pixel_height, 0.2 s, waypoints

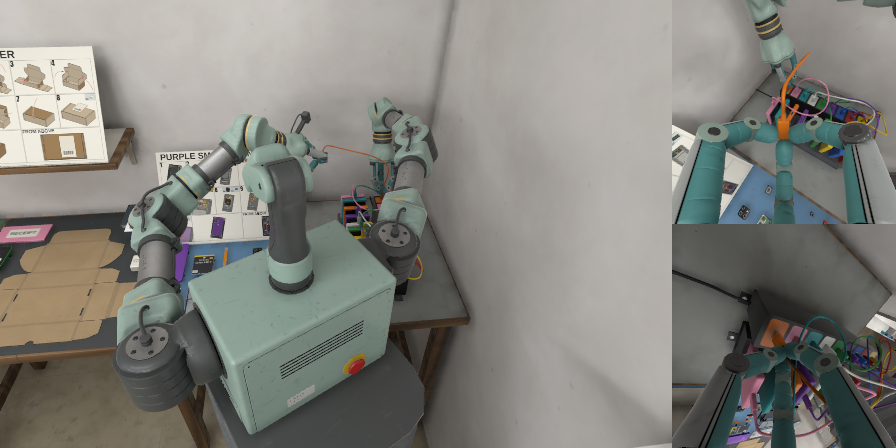R 161 827 1126, 5 94 -35, 3 -35 -94, 0, tips 0 -6 146, 9 3 149, -6 2 149. L -36 644 997, 63 62 47, 76 -40 -51, 8, tips 0 14 133, 13 -8 133, -7 -4 130. Base. Camera 1002, 1 66 75, 100 -2 0

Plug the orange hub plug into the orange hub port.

R382189169500500500500t500507497i483492490m518491489 L318160358500500500492t500495497i495507495m500500500 B500500500
